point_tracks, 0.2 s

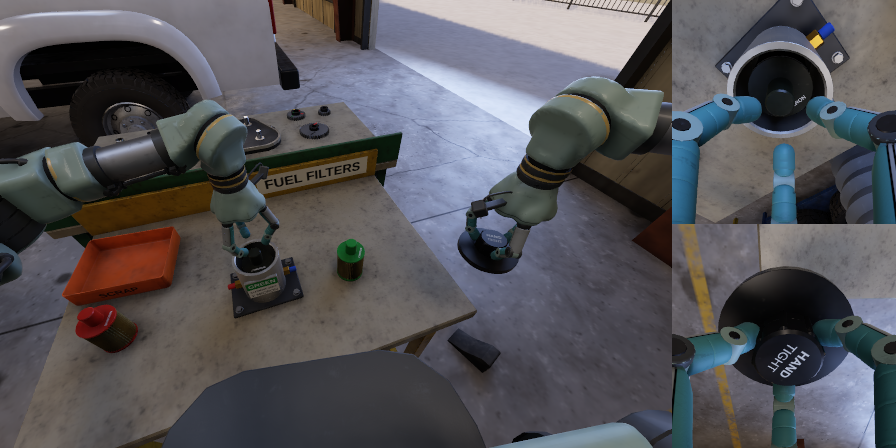R 297 35 499, 0 69 72, 18 -71 68, 40, tips 0 -27 145, 26 16 146, -23 13 145. L -178 35 557, 0 70 72, 99 -11 10, 39, tips 0 27 147, 24 -14 146, -24 -14 146. Base. Camera 608, 0 -69 -72
0: (526.0, 192.3, 0.412)
1: (496.4, 254.3, 0.479)
2: (489.1, 230.1, 0.519)
3: (0.000, -0.027, 0.145)
4: (0.026, 0.016, 0.146)
5: (-0.023, 0.013, 0.145)
10: (234.8, 195.7, 0.471)
11: (264.4, 238.0, 0.560)
12: (236.0, 241.2, 0.554)
13: (0.000, 0.027, 0.147)
14: (0.024, -0.014, 0.146)
15: (-0.024, -0.014, 0.146)
base: (0.000, 0.000, 0.000)

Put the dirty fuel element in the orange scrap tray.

0: (528.7, 192.0, 0.412)
1: (497.8, 250.8, 0.483)
2: (492.4, 232.4, 0.514)
3: (0.001, 0.000, 0.131)
4: (-0.016, -0.009, 0.113)
5: (0.011, -0.002, 0.123)
10: (234.4, 195.8, 0.472)
11: (264.2, 238.0, 0.561)
12: (235.8, 241.2, 0.555)
14: (0.024, -0.013, 0.146)
15: (-0.024, -0.013, 0.146)
